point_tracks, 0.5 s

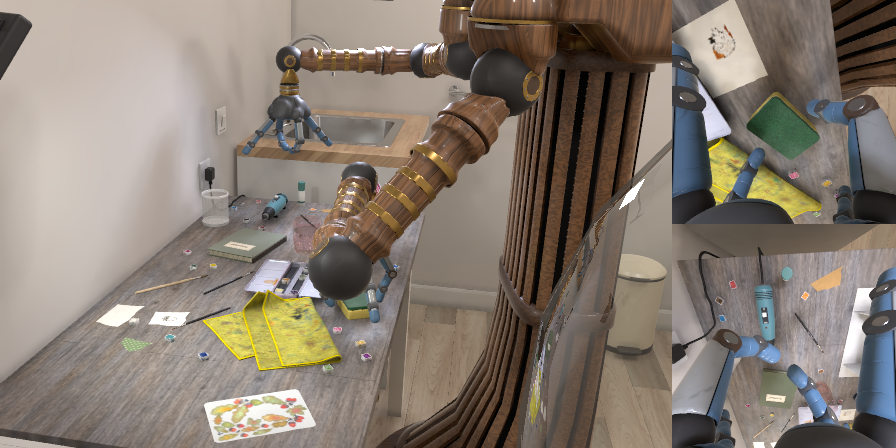R -147 -226 2285, -2 95 32, 51 29 -81, 21, tips 0 -20 163, 144 0 160, 0 20 163, -146 0 157. L 45 171 1701, -2 95 32, 96 -6 26, 94, tips 0 57 179, 143 0 160, 0 -57 179, -146 0 157. Base. Camera 749, 3 -95 -33
0: (288.2, 112.6, 2.246)
1: (285.1, 149.4, 2.301)
2: (291.1, 152.1, 2.269)
3: (0.000, -0.020, 0.163)
4: (0.144, 0.000, 0.160)
5: (0.000, 0.020, 0.163)
6: (-0.146, 0.000, 0.157)
10: (355.9, 248.1, 1.662)
11: (377.5, 294.3, 1.715)
12: (330.5, 298.6, 1.686)
13: (0.000, 0.057, 0.179)
14: (0.143, 0.000, 0.160)
15: (0.000, -0.057, 0.179)
16: (-0.146, 0.000, 0.157)
base: (0.000, 0.000, 0.000)

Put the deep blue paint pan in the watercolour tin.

0: (288.3, 112.4, 2.246)
1: (285.2, 149.3, 2.301)
2: (291.2, 152.0, 2.269)
3: (0.000, -0.020, 0.162)
4: (0.147, 0.000, 0.156)
5: (0.000, 0.020, 0.162)
10: (355.8, 254.1, 1.666)
11: (377.0, 300.1, 1.719)
12: (330.2, 304.2, 1.690)
14: (0.147, 0.000, 0.157)
